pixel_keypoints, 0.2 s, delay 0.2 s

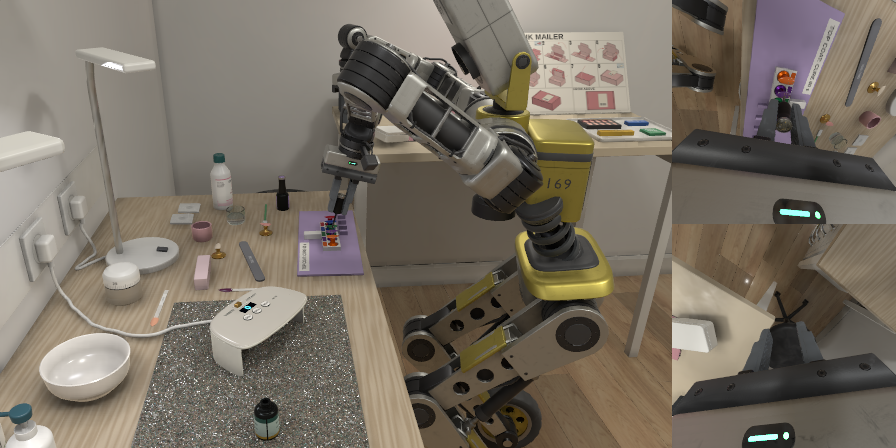R 42 -289 1582, 0 91 41, -62 32 -71, 35. L 5 -36 1219, -25 89 38, -96 -20 -18, 18. Base. Camera 1314, 0 -91 -42

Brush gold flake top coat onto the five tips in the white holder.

R515273500520337500508343500 L511373442492458446502461443
